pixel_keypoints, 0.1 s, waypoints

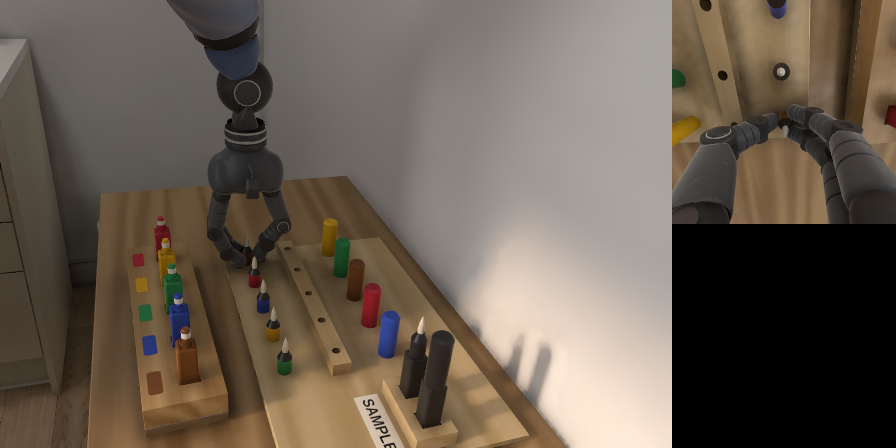R -141 41 926, -6 88 48, -98 4 -19, 10, tips 0 -19 177, 15 13 178, -15 14 179. Camera 517, 6 -88 -47

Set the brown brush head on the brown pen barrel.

R410434500418536499403537500t500502498i500498500m500500500
